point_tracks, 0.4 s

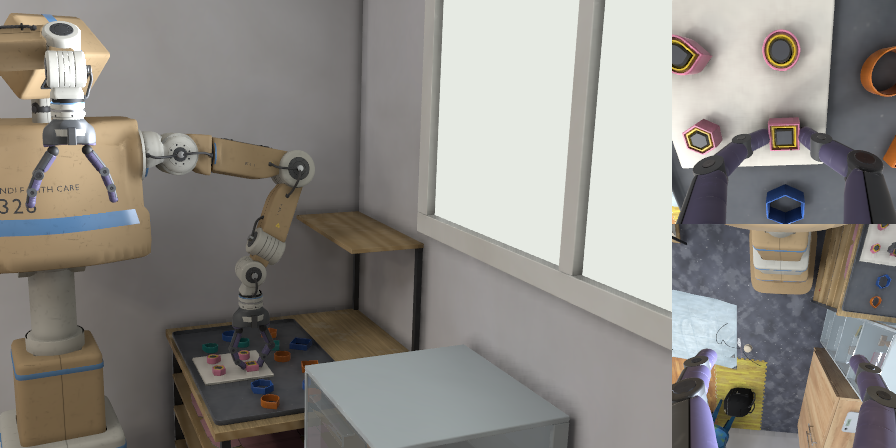R -491 -49 1449, -2 98 21, 90 -8 43, 126, tips 0 -74 146, 0 74 147. L -210 344 1930, -2 98 22, 93 -6 35, 25, tips 0 21 145, 0 -20 146. Base. Camera 781, 1 -98 -21
0: (68.2, 132.2, 1.423)
1: (30.1, 199.2, 1.418)
2: (112.0, 194.2, 1.480)
3: (0.000, -0.074, 0.146)
4: (0.000, 0.074, 0.147)
10: (250.0, 315.7, 1.904)
11: (259.0, 360.4, 1.938)
12: (241.5, 362.7, 1.922)
13: (0.000, 0.021, 0.145)
14: (0.000, -0.020, 0.146)
base: (0.000, 0.000, 0.000)

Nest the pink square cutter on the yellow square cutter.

0: (68.1, 132.3, 1.423)
1: (30.0, 199.3, 1.418)
2: (111.9, 194.2, 1.480)
10: (250.0, 315.5, 1.904)
11: (261.2, 360.0, 1.940)
12: (239.4, 362.8, 1.921)
13: (0.000, 0.030, 0.146)
14: (0.000, -0.029, 0.146)
